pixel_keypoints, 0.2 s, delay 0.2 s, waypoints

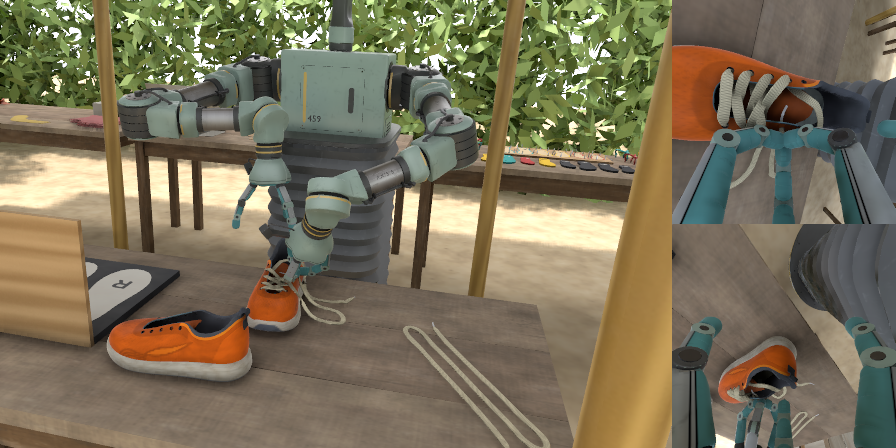R -149 -6 1275, 1 97 25, 98 -6 17, 142, tips 0 -82 146, 71 41 146, -71 41 147. L -82 101 1146, -29 62 73, -49 -75 44, 0, tips 0 6 133, 5 -4 133, -6 -5 134. Base. Camera 535, 5 -95 -32

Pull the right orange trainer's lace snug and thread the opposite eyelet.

R433419499t500500500i500500500m500500500 L476517498458562499464577496t500507499i506498499m495498498 B500500500
